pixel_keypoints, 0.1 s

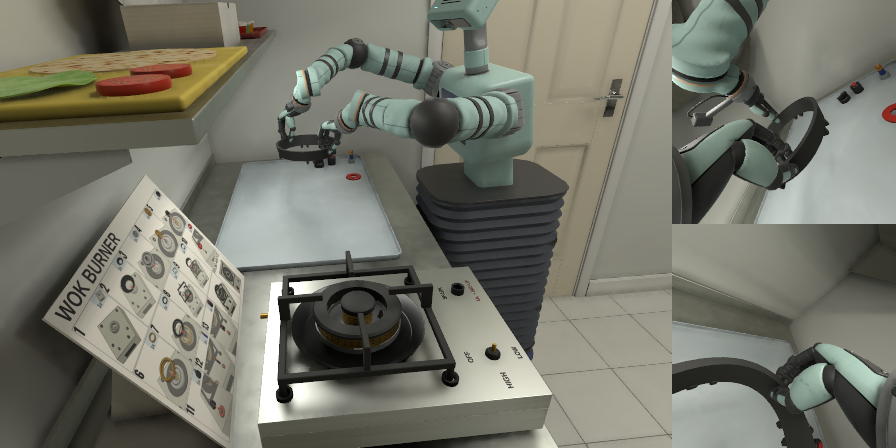R -148 -265 1303, 4 88 47, -71 -30 63, 1, tips 13 33 103, 20 46 104, 7 47 104. L -23 -212 1192, -18 75 64, 69 56 -46, 2, tips 13 -33 103, 19 -48 105, 5 -48 104. Base. Camera 537, -4 -88 -47

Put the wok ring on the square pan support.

R457305462461367466459365462t503521489i497489495m497489494 L506322451501384457497381454t502478490i498513494m499509496 B500500500
